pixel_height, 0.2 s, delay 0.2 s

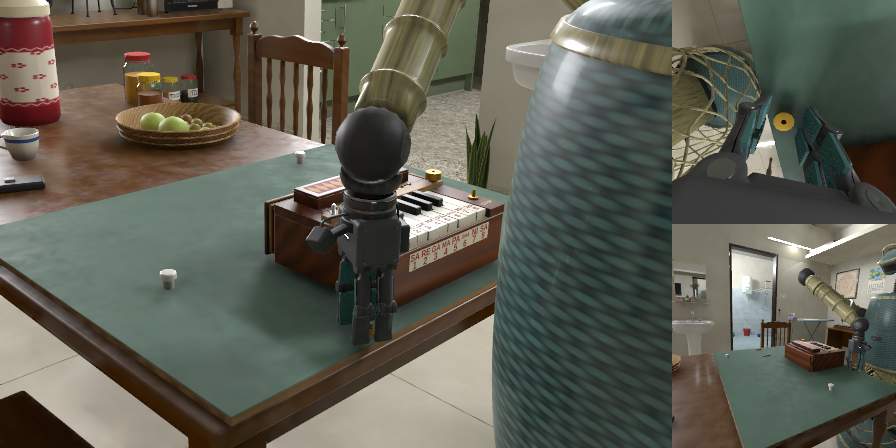R 49 471 874, 0 100 0, -32 0 95, 44. Base. Camera 508, 1 36 93, 100 -3 0

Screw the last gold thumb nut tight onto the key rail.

R363320035500500500471 B500500500
